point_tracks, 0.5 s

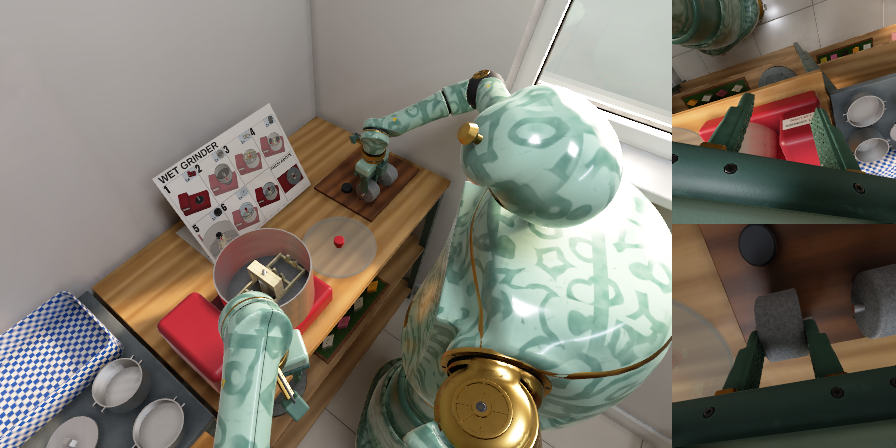R 104 -123 1228, -3 60 80, 62 -62 48, 40. L -98 258 634, 0 62 78, -93 29 -23, 58. Base. Camera 968, 0 -62 -78
0: (371.9, 156.1, 1.131)
1: (362.4, 189.4, 1.214)
2: (373.4, 178.6, 1.242)
10: (264.5, 354.6, 0.540)
11: (251.5, 390.2, 0.625)
12: (297.4, 372.2, 0.643)
base: (0.000, 0.000, 0.000)

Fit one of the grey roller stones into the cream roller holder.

0: (363.9, 141.0, 1.035)
1: (355.2, 177.3, 1.119)
2: (365.2, 167.8, 1.143)
10: (264.5, 355.1, 0.540)
11: (251.5, 390.7, 0.625)
12: (297.5, 372.6, 0.643)
